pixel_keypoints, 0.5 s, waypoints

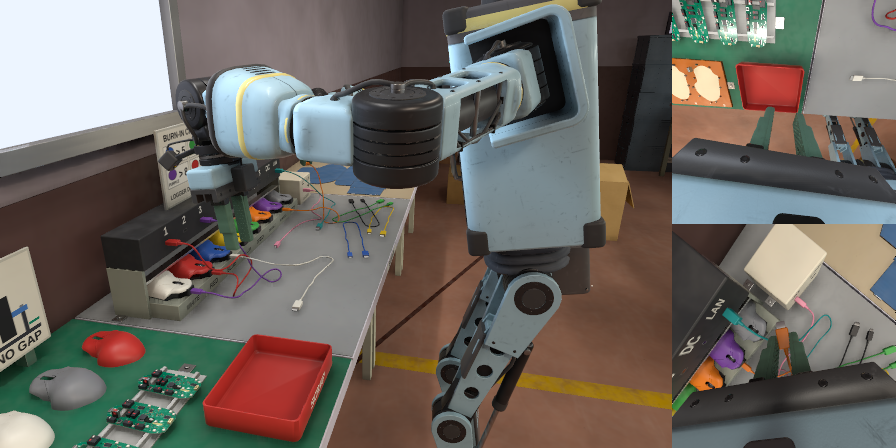R -97 -208 1584, -21 77 60, 80 -22 56, 16. L -151 22 749, 15 95 29, 41 -33 85, 28. Base. Camera 526, -1 -94 -35

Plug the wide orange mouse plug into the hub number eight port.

R463364436448418427451415426 L386407500411511501394527501 B500500500
